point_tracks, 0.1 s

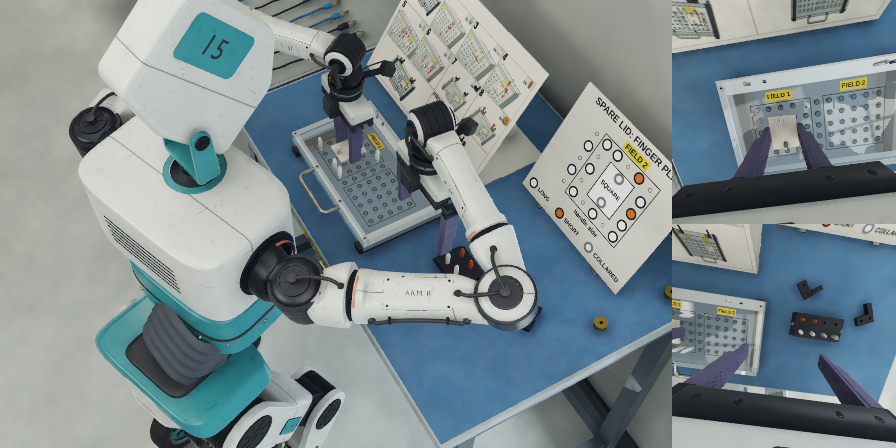R 160 -8 1556, 4 58 81, 46 71 -53, 128. L 26 -158 1769, 3 58 82, 46 71 -53, 47. Base. Camera 1402, -4 -58 -82
0: (426.3, 177.5, 1.458)
1: (402.7, 190.5, 1.595)
2: (445.1, 248.4, 1.517)
10: (346.1, 106.3, 1.671)
11: (355.2, 157.3, 1.751)
12: (340.0, 135.7, 1.786)
base: (0.000, 0.000, 0.000)

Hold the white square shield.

0: (426.4, 177.5, 1.458)
1: (402.8, 190.5, 1.595)
2: (445.2, 248.4, 1.516)
10: (345.9, 99.5, 1.655)
11: (353.8, 149.6, 1.738)
12: (340.9, 131.3, 1.768)
